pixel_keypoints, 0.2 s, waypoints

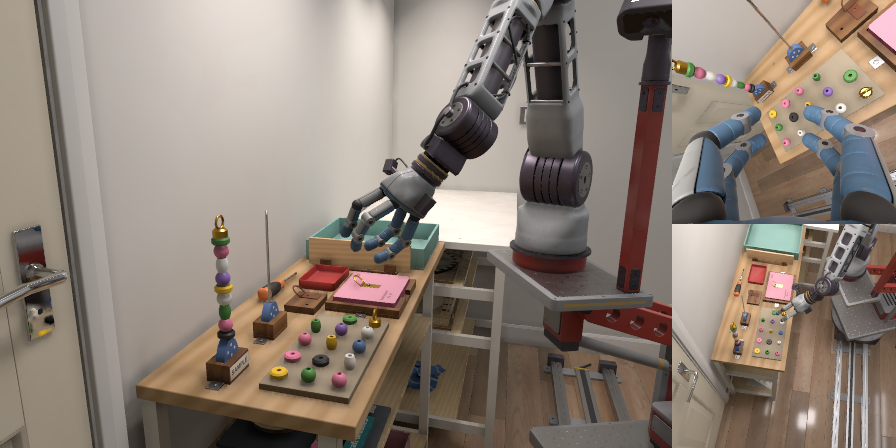R 50 33 910, -63 74 22, 65 36 67, 47, tips 18 -33 147, 18 30 147, -18 30 147, -18 -30 147. Base. Camera 1243, -1 -97 -24

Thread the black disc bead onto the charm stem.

R561485487501551482516559493t500503499i500496499m500496499r500504499 B500500500
